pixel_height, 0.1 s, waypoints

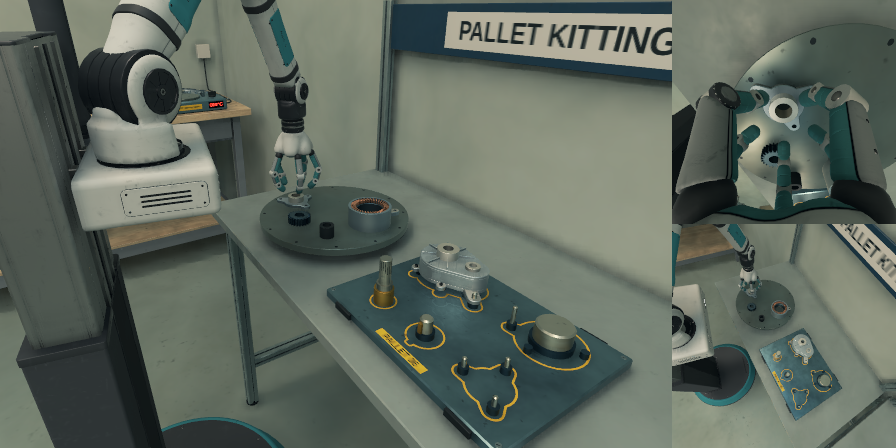R -111 438 1138, 1 100 0, 80 -1 -60, 66, tips 0 -41 146, 39 -12 146, 24 33 146, -24 33 146, -39 -12 146. Base. Camera 497, 0 44 90, 100 0 0

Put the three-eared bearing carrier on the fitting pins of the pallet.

R294183057500501500501t500500500i500500500m500500500r500500500l500500500 B500499500
